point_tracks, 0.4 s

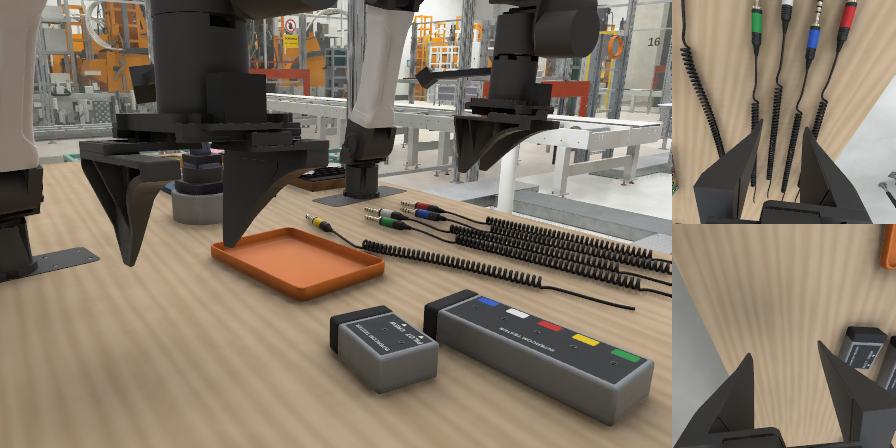R -112 12 391, 0 98 20, 75 -13 65, 75. L 195 -86 761, -5 97 25, 75 -12 65, 47. Camera 229, 1 -96 -27
0: (170.0, 67.6, 0.366)
1: (114.0, 250.2, 0.360)
2: (237.0, 229.8, 0.422)
10: (483.1, 74.5, 0.731)
11: (486.3, 161.2, 0.782)
12: (458.5, 163.7, 0.739)

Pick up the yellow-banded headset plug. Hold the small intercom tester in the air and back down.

0: (283.0, 98.3, 0.444)
1: (242.0, 248.6, 0.415)
2: (342.2, 239.0, 0.469)
10: (409.3, 88.0, 0.733)
11: (413.1, 173.5, 0.783)
12: (384.0, 175.4, 0.751)
